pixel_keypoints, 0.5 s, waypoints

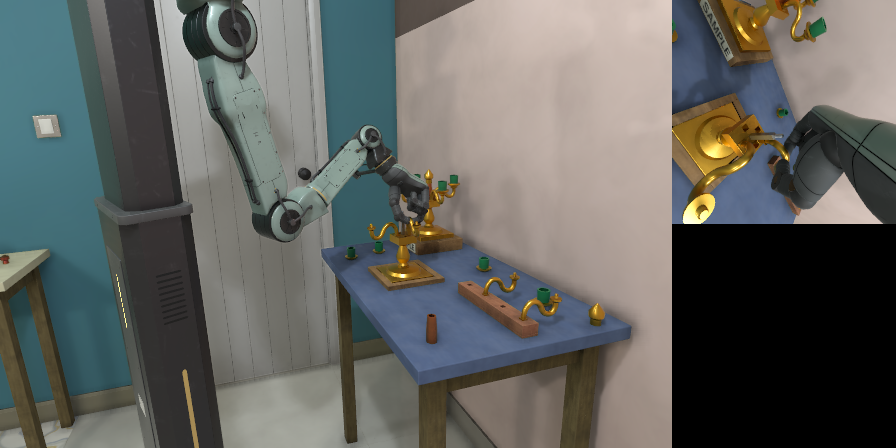R 210 1 1166, 11 96 -26, 90 1 44, 0, tips 23 42 129, 25 66 130, 8 54 76, -13 52 68. Base. Camera 470, -5 -97 -25

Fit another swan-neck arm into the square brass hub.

R568441501t504521488i504481487m500500500r500500500 B500500500
